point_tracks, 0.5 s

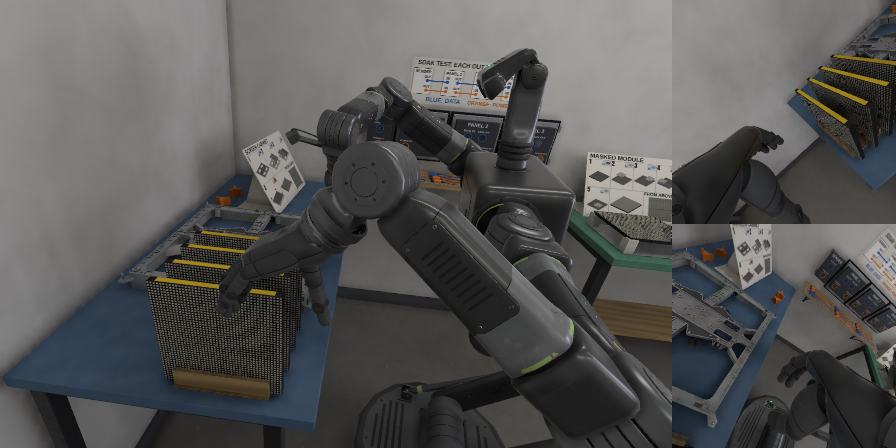R -5 -43 876, -9 93 35, 21 -33 92, 42, tips 15 18 124, 24 75 125, 6 75 125, -10 40 66, -21 39 59. L -71 107 455, -7 89 44, 97 17 -19, 96, tips 15 12 123, 21 -106 124, 4 -106 125, -13 -107 122, -28 -104 102. Base. Camera 651, 7 -89 -44
0: (337.5, 157.1, 0.834)
1: (330.1, 209.1, 0.848)
2: (335.5, 202.1, 0.905)
3: (0.015, 0.018, 0.124)
4: (0.024, 0.075, 0.125)
5: (0.006, 0.075, 0.125)
6: (-0.010, 0.040, 0.066)
7: (-0.021, 0.039, 0.059)
10: (279.6, 222.5, 0.402)
11: (322.8, 316.0, 0.444)
12: (237.9, 296.8, 0.465)
13: (0.015, 0.012, 0.123)
14: (0.021, -0.106, 0.124)
15: (0.004, -0.106, 0.125)
16: (-0.013, -0.107, 0.122)
17: (-0.028, -0.104, 0.102)
base: (0.000, 0.000, 0.000)

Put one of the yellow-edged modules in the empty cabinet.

0: (337.0, 157.2, 0.835)
1: (329.7, 209.2, 0.848)
2: (335.1, 202.2, 0.905)
3: (0.015, 0.019, 0.124)
5: (0.007, 0.075, 0.125)
6: (-0.010, 0.040, 0.065)
10: (277.9, 222.8, 0.402)
11: (321.4, 316.2, 0.444)
12: (236.6, 297.0, 0.466)
base: (0.075, 0.040, 0.053)
